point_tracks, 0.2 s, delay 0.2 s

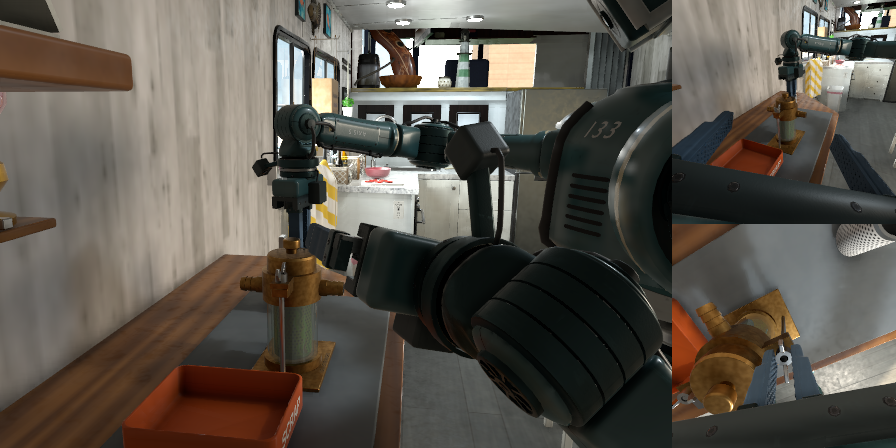R -62 37 878, 1 98 21, 36 -20 91, 17. L 40 24 425, -29 -12 95, 93 21 31, 110. Base. Camera 1316, 0 -98 -20
0: (297.7, 175.7, 0.853)
1: (294.8, 247.1, 0.861)
2: (303.9, 242.0, 0.895)
10: (457.3, 285.4, 0.311)
11: (449.1, 265.2, 0.445)
12: (310.3, 235.5, 0.404)
base: (0.000, 0.000, 0.000)

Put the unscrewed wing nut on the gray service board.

0: (297.9, 168.9, 0.851)
1: (297.2, 239.4, 0.867)
2: (302.0, 236.8, 0.885)
10: (457.2, 285.4, 0.311)
11: (449.0, 265.2, 0.445)
12: (310.1, 235.5, 0.404)
